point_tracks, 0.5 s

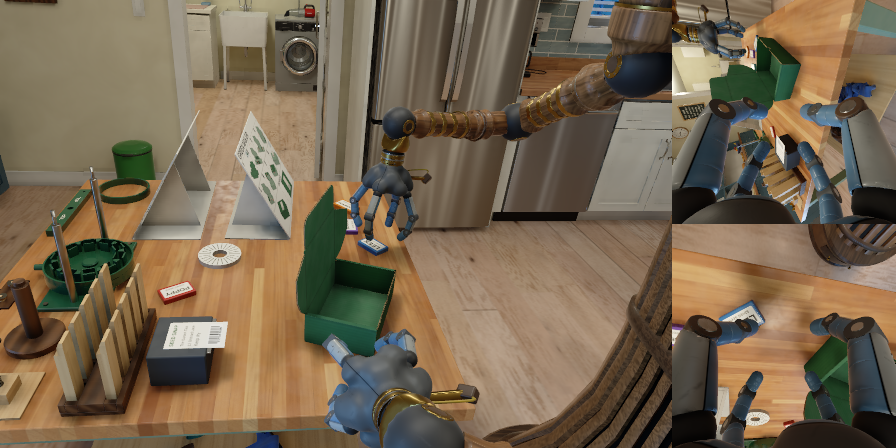R 118 10 1329, -13 92 37, -48 27 -83, 104, tips 0 -61 179, 62 0 179, 0 62 179, -62 0 179. L 42 226 766, -16 1 99, 72 69 11, 70, tips 0 44 178, 44 0 179, 0 -45 179, -45 0 179. Base. Camera 748, 5 -88 -48
0: (386.6, 184.3, 1.285)
1: (387.9, 220.5, 1.381)
2: (369.1, 233.0, 1.278)
3: (0.000, -0.061, 0.179)
4: (0.062, 0.000, 0.179)
5: (0.000, 0.062, 0.179)
6: (-0.062, 0.000, 0.179)
10: (381.8, 393.9, 0.648)
11: (382.6, 387.3, 0.771)
12: (341.5, 349.5, 0.762)
13: (0.000, 0.044, 0.178)
14: (0.044, 0.000, 0.179)
15: (0.000, -0.045, 0.179)
16: (-0.045, 0.000, 0.179)
base: (0.000, 0.000, 0.000)

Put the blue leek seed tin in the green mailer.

0: (383.8, 181.8, 1.329)
1: (378.2, 210.9, 1.440)
2: (372.7, 230.7, 1.333)
10: (381.9, 393.9, 0.648)
11: (382.7, 387.2, 0.771)
12: (341.7, 349.5, 0.762)
13: (0.000, 0.045, 0.178)
14: (0.044, 0.000, 0.178)
15: (0.000, -0.044, 0.178)
16: (-0.044, 0.000, 0.179)
